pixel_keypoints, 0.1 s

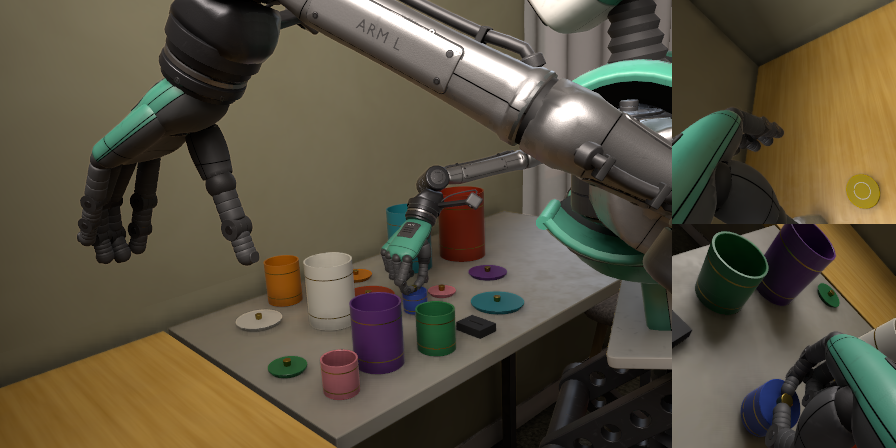R 146 131 1170, 7 97 24, -65 23 -72, 2, tips 18 34 106, 18 57 108, 7 45 63, -10 43 56, -22 42 51. L -120 17 488, 10 96 25, 89 3 -46, 96, tips 15 12 123, 21 -106 124, 4 -106 125, -13 -107 122, -28 -104 102. Base. Camera 477, -8 -96 -26

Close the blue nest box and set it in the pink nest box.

R569496486573585484568590488t501508496i502490494m500500500r501499500l500500500 L325301499 B500500500
